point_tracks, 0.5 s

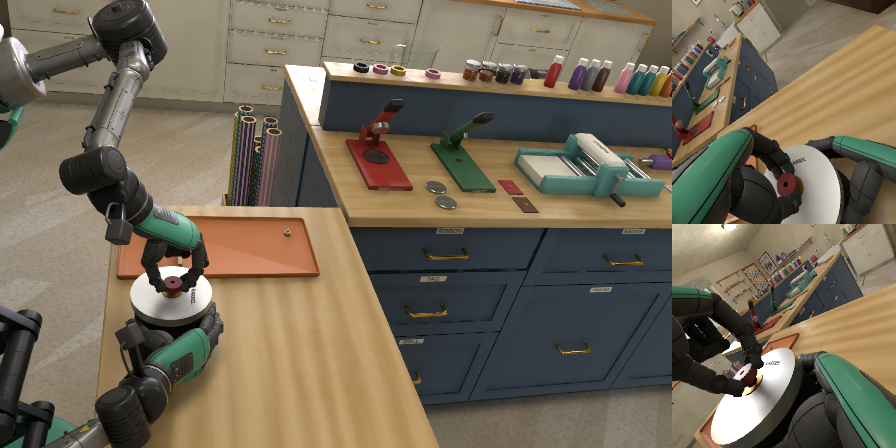R -257 146 942, -45 -35 82, 89 -13 44, 96, tips 15 -13 122, 21 110 122, 4 108 126, -13 107 122, -28 101 103. L -245 88 909, -19 80 57, -91 8 -42, 19, tips 17 -29 124, 23 -62 125, 6 -64 124, -10 -40 61, -21 -39 55. Camera 1622, 17 -81 -56
0: (190.8, 357.2, 0.844)
1: (132.5, 323.6, 0.917)
2: (207.4, 309.2, 0.968)
3: (0.015, -0.013, 0.122)
4: (0.021, 0.110, 0.122)
5: (0.004, 0.108, 0.126)
6: (-0.013, 0.107, 0.122)
7: (-0.028, 0.101, 0.103)
10: (175.7, 217.2, 0.842)
11: (159.4, 282.9, 0.901)
12: (185.7, 279.8, 0.918)
13: (0.017, -0.029, 0.124)
14: (0.023, -0.062, 0.125)
15: (0.006, -0.064, 0.124)
16: (-0.010, -0.040, 0.061)
17: (-0.021, -0.039, 0.055)

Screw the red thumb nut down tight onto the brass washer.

0: (191.1, 356.8, 0.845)
1: (134.1, 323.2, 0.918)
2: (205.8, 309.5, 0.968)
3: (0.013, 0.014, 0.125)
4: (0.021, 0.094, 0.127)
5: (0.004, 0.089, 0.128)
6: (-0.012, 0.093, 0.125)
10: (175.4, 217.0, 0.841)
11: (167.2, 277.4, 0.913)
12: (177.5, 285.7, 0.903)
13: (0.014, -0.043, 0.121)
14: (0.023, -0.058, 0.123)
15: (0.006, -0.058, 0.123)
16: (-0.010, -0.040, 0.057)
17: (-0.021, -0.040, 0.052)
